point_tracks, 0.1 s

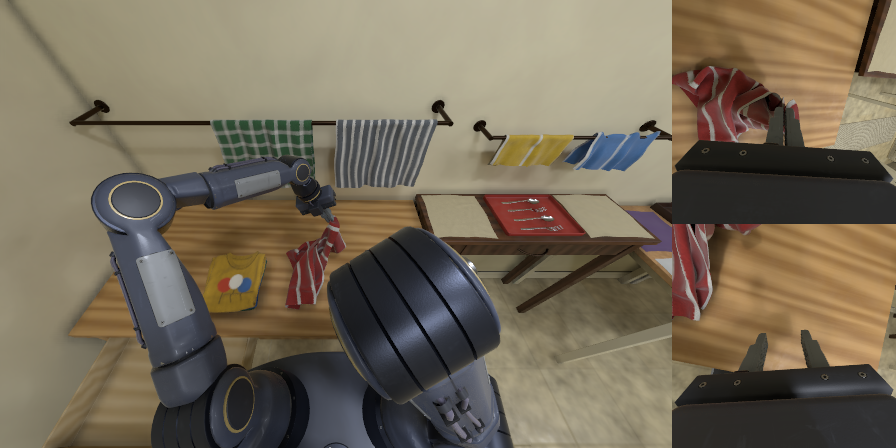R 107 192 677, 0 23 97, 94 -33 8, 44. L -22 -20 733, 38 52 77, 92 -25 -29, 2. Base. Head 0 49. Camera 1597, 0 -66 -75
0: (378.1, 288.7, 0.560)
1: (360.6, 290.2, 0.674)
2: (380.4, 282.6, 0.680)
10: (311.2, 194.3, 0.641)
11: (331.4, 215.9, 0.730)
12: (325.2, 217.7, 0.736)
base: (0.000, 0.000, 0.000)
head: (0.000, 0.851)

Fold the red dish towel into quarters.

0: (378.1, 288.6, 0.560)
1: (360.5, 290.2, 0.675)
2: (380.5, 282.6, 0.680)
10: (310.0, 186.1, 0.623)
11: (332.7, 207.6, 0.711)
12: (326.9, 209.9, 0.717)
head: (-0.002, 0.851)
